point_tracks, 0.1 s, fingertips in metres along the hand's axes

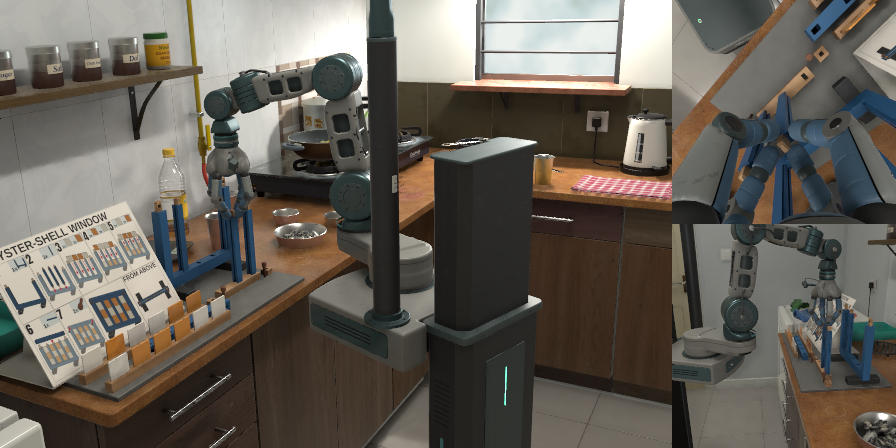R -254 -34 1843, 4 95 30, -88 -11 47, 18, tips 0 -19 158, 20 0 158, 0 18 158, -20 0 158. Base. Camera 1548, -4 -95 -30
0: (226.8, 161.2, 1.807)
1: (237.3, 210.0, 1.834)
2: (224.6, 208.4, 1.852)
3 thumb: (0.000, -0.019, 0.158)
4 index: (0.020, 0.000, 0.158)
5 middle: (0.000, 0.018, 0.158)
6 ring: (-0.020, 0.000, 0.158)
base: (0.000, 0.000, 0.000)

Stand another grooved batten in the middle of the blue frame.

0: (226.8, 161.2, 1.807)
1: (234.2, 209.6, 1.839)
2: (227.6, 208.8, 1.848)
3 thumb: (0.000, -0.013, 0.158)
4 index: (0.014, 0.000, 0.158)
5 middle: (0.000, 0.012, 0.158)
6 ring: (-0.015, 0.000, 0.158)
